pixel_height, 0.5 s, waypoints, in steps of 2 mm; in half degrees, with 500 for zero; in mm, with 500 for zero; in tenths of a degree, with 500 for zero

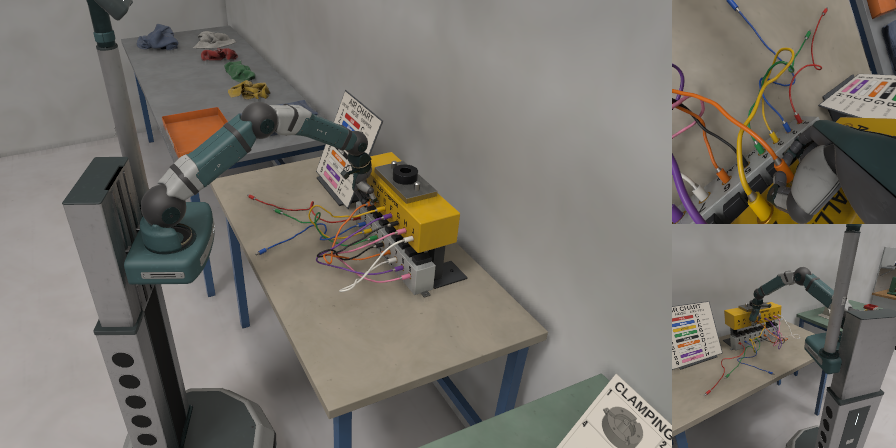R 111 1049 1653, 53 76 -37, -34 59 73, 3, tips 18 33 107, 19 57 107, 6 46 62. Base. Camera 2060, -1 56 83, 100 1 0

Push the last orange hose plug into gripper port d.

R374204506500500500497t501516491i503484489m500499500 B500500500
